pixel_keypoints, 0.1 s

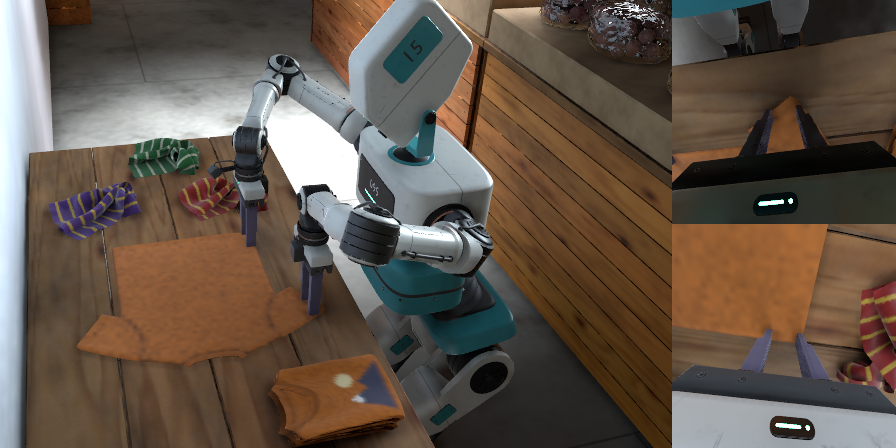R -215 28 1905, -6 84 53, -31 -52 79, 44. L -57 170 1697, -6 84 53, 32 52 -79, 44. Base. Camera 1864, 6 -84 -53

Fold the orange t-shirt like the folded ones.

R412455501415526502409508499 L475549501477627502469604499 B500500500
